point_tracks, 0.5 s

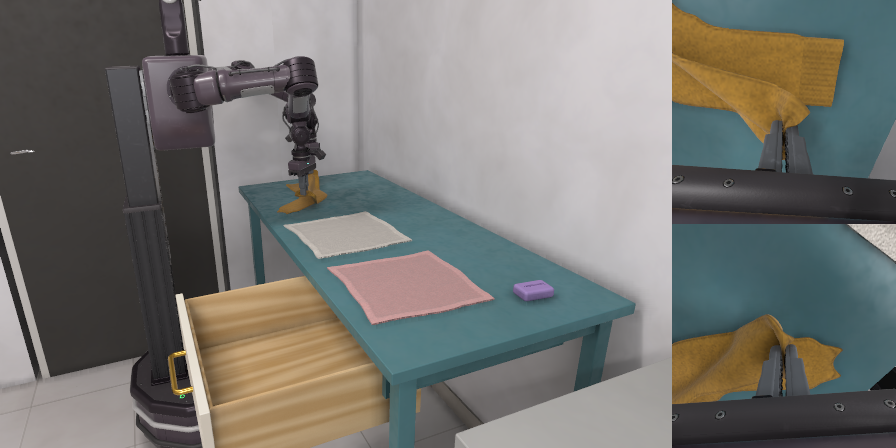R -114 -118 1756, 5 92 38, -49 36 -80, 3. L -108 -225 2047, 4 95 30, -44 -25 86, 3. Base. Camera 1383, -3 -94 -35
0: (300.8, 158.0, 1.710)
1: (305.1, 189.4, 1.766)
2: (301.6, 191.4, 1.747)
10: (307.5, 140.8, 2.010)
11: (308.1, 169.0, 2.057)
12: (310.3, 169.9, 2.037)
base: (0.000, 0.000, 0.000)

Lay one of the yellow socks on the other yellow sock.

0: (288.4, 169.7, 1.726)
1: (292.9, 200.6, 1.780)
2: (289.8, 202.3, 1.765)
10: (297.4, 150.9, 2.026)
11: (298.4, 178.7, 2.071)
12: (300.2, 179.5, 2.054)
